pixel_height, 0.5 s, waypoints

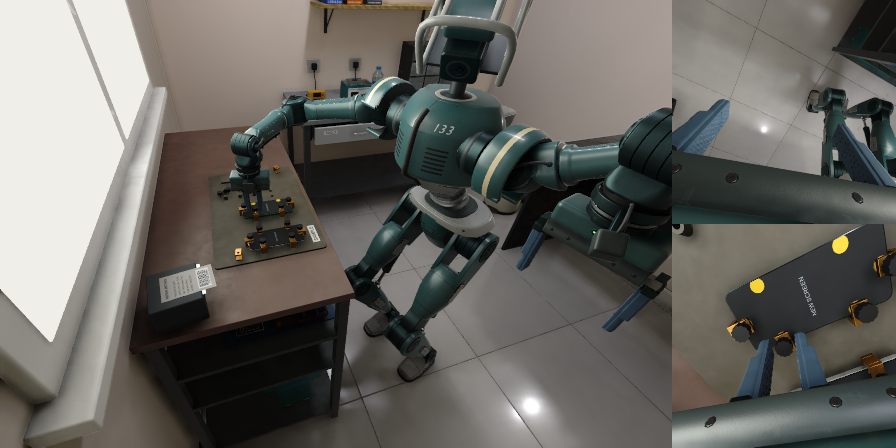R -234 598 826, 1 100 0, 99 -1 11, 24. L 328 331 288, 0 100 0, -54 0 84, 110. Base. Camera 649, 2 62 78, 100 -4 0

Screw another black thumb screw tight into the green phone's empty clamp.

R253204057500438500500 L565288318 B500500500
